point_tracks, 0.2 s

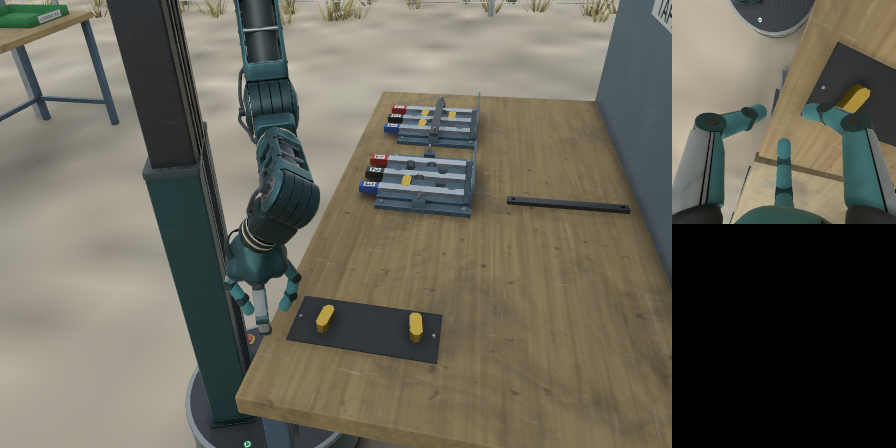R -115 145 856, 5 83 56, 92 19 -35, 49, tips 0 -32 153, 29 17 152, -29 17 152. Base. Camera 651, -4 -82 -56
0: (255.1, 253.3, 0.789)
1: (246.7, 306.3, 0.868)
2: (283.5, 316.9, 0.843)
3: (0.000, -0.032, 0.153)
4: (0.029, 0.017, 0.152)
5: (-0.029, 0.017, 0.152)
base: (0.000, 0.000, 0.000)

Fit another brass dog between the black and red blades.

0: (254.5, 253.1, 0.789)
1: (246.2, 306.2, 0.868)
2: (283.0, 316.8, 0.843)
4: (0.029, 0.016, 0.152)
5: (-0.029, 0.017, 0.153)
base: (0.045, 0.001, 0.043)
